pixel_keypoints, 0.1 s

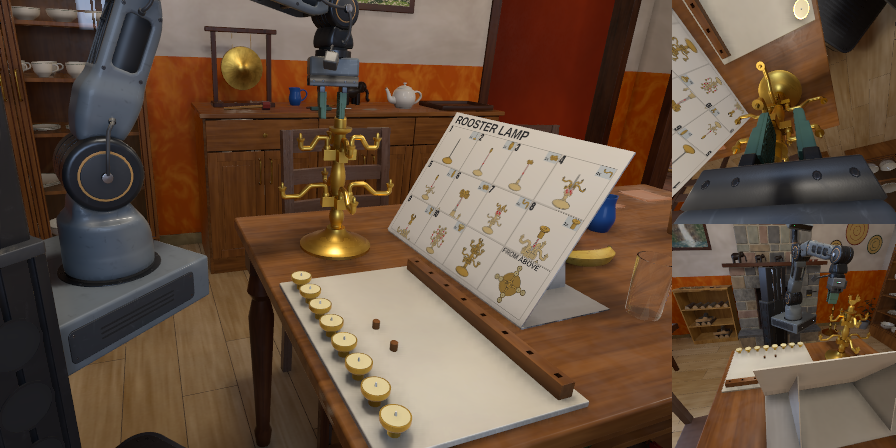R -9 -224 958, -3 96 28, -99 1 -16, 25. Base. Camera 1211, 4 -94 -35

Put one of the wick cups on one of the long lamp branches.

R490272493507366490470366482 B500500500
